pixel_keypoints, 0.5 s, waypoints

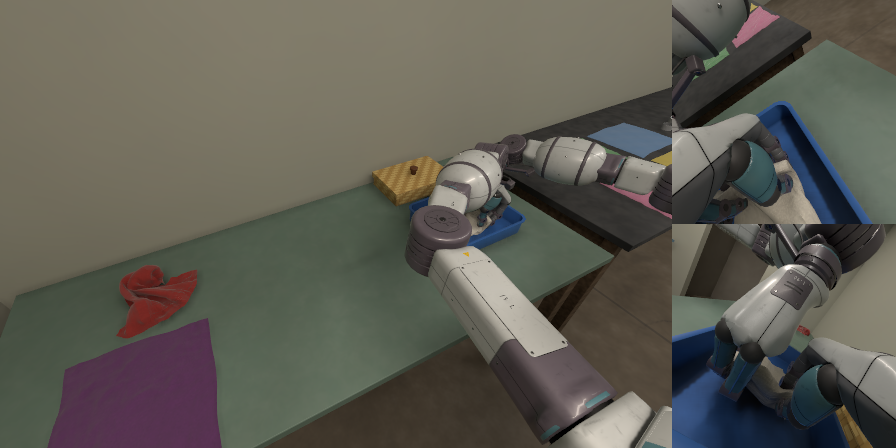R 472 -63 1165, -26 82 51, -87 3 -49, 0, tips 22 50 152, 30 69 155, 6 66 153. L 503 -6 1094, -26 82 51, -87 3 -50, 0, tips 22 -50 151, 30 -70 154, 6 -71 153. Base. Camera 773, -5 -76 -65

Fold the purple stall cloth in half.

R644429500633473508623473492t500480501i500518500m500520502 L663450500640496492650496508t499520502i500485501m500485501 B500500500
